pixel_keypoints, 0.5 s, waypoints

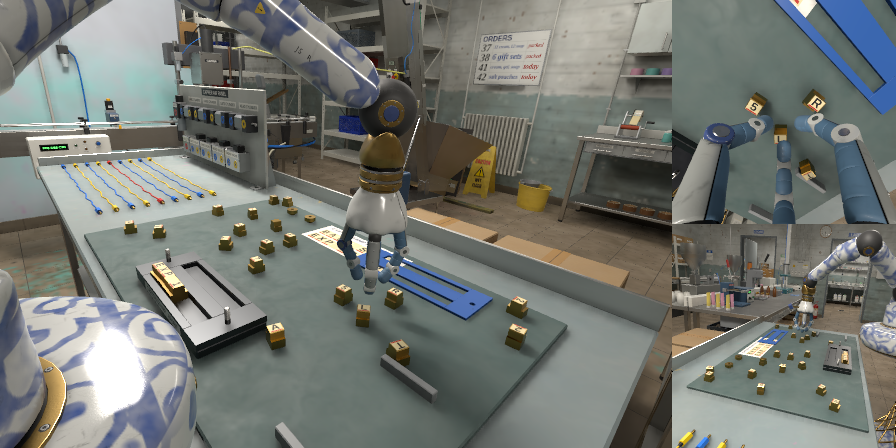R 54 83 561, -5 91 42, 80 29 -53, 29, tips 0 -23 147, 20 11 146, -19 11 147. Base. Camera 346, 4 -93 -35

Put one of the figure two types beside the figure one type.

R665482523643575531664596511t500500500i500500500m500500500 B500500500
